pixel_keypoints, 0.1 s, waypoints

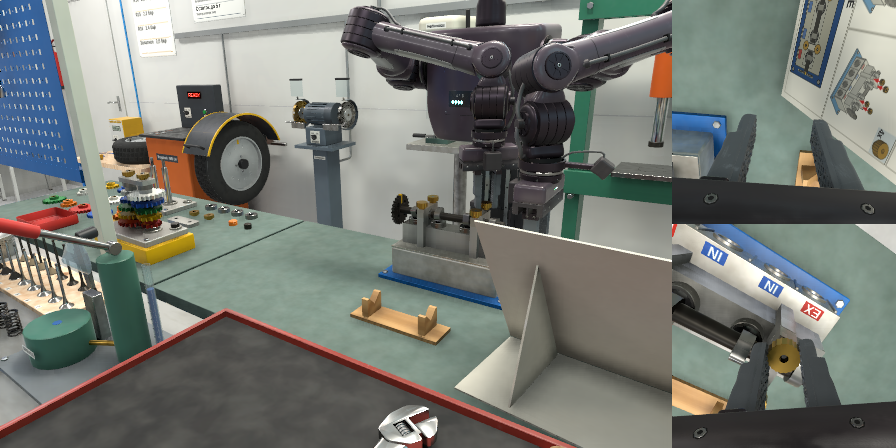R 318 -47 1053, 5 95 32, 100 -4 -5, 23. L 330 41 823, 5 95 32, -61 29 -74, 42. Base. Camera 1360, -5 -95 -32

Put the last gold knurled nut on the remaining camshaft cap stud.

R649381500635465500659464500 L702430501689544501702526501 B500500500
